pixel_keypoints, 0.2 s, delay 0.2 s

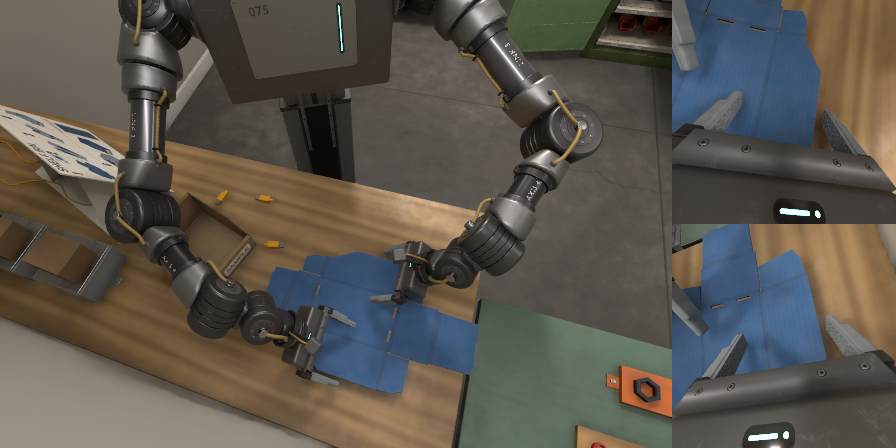R 9 265 781, 71 48 52, -30 87 -38, 110. L 107 117 855, -59 22 78, 31 -82 47, 110. Base. Camera 843, -8 -47 -88

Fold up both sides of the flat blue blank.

R462656515514639514496731515 L585574505 B500500500
